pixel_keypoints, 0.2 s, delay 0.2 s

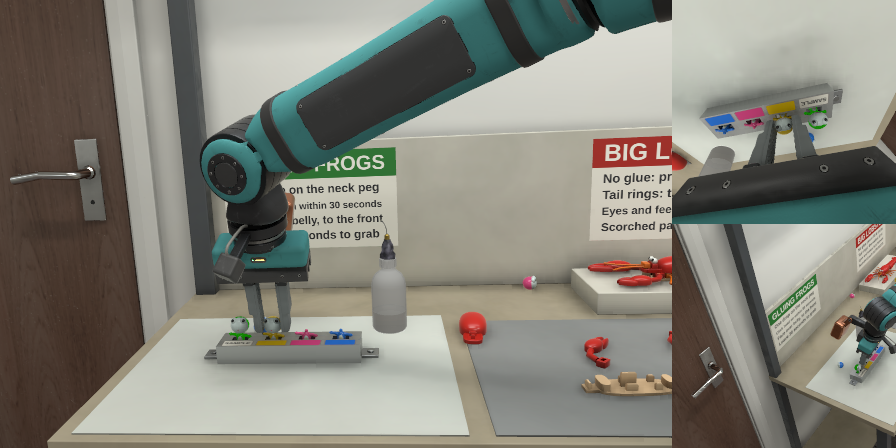R -82 125 766, 7 88 46, -100 4 8, 23. Camera 1122, -5 -98 -20

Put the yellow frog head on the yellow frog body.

R423517500449638500422639500
